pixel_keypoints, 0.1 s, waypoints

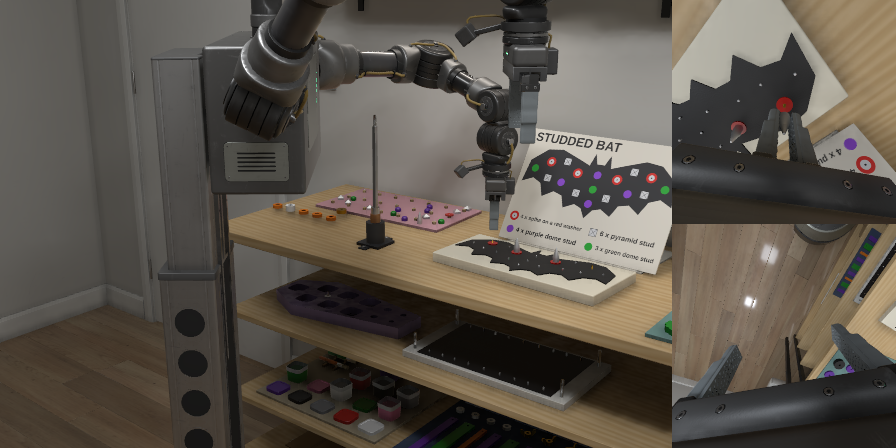R 271 -142 1228, 2 96 29, 6 -29 95, 110. L 380 -1 2023, 2 96 29, 17 -29 94, 13. Base. Camera 679, -2 -96 -29

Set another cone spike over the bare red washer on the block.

R686229500 L656429501656499498655503504 B500500500
